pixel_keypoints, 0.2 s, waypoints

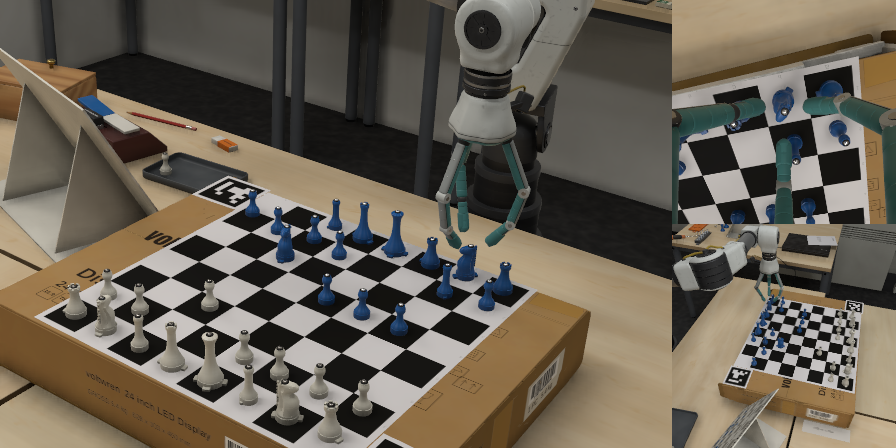R 180 13 1388, -4 89 46, 21 46 -86, 40, tips 0 -26 199, 23 13 199, -23 13 200. Base. Camera 815, 4 -89 -46

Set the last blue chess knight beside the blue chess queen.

R638420510623526508636555511t500500500i499500500m500500500 B500500500
